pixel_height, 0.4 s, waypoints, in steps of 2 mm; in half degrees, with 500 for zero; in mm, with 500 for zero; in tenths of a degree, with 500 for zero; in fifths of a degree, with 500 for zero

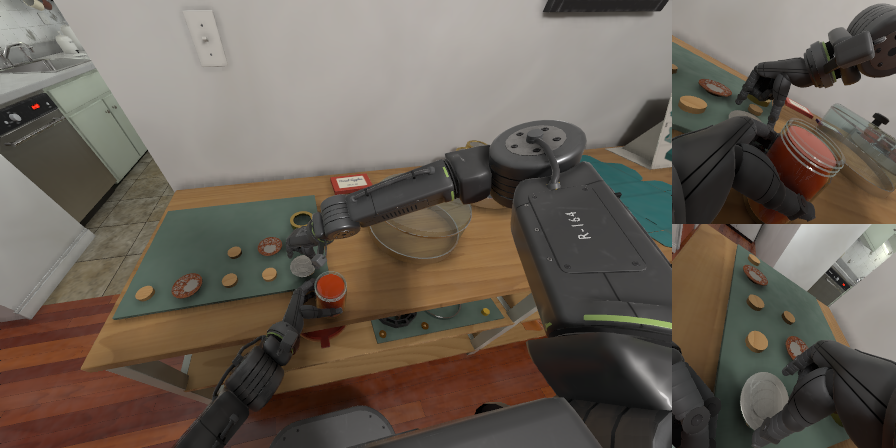R -86 469 340, 0 100 0, -91 0 42, 46, tips 13 -2 106, 13 76 107, 5 37 61, -8 34 55, -18 33 49. L -15 468 241, 87 29 41, 43 0 -91, 64, tips 13 0 106, 18 -76 106, 4 -77 105, -10 -76 102, -23 -73 91. Base. Head -11 45. Camera 1277, 0 71 71, 100 0 0

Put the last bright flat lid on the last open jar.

R302263394500500500508t500495499i500509497m500500501r500500500l500500501 L328294404500500500485t502468499i500520499m500510499r500505500l500499500 B500500500
